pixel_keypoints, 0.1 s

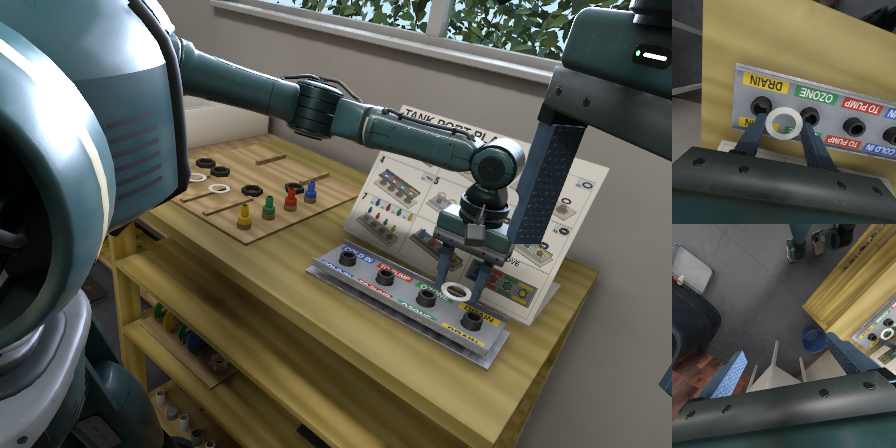R 131 29 234, -13 88 46, -20 -48 85, 110. L 195 99 735, -14 87 46, -80 -38 47, 49. Base. Camera 1341, 13 -88 -46

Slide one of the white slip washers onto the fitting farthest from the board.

R869205499864732500686493500 L660518483618603484657630486 B500500500
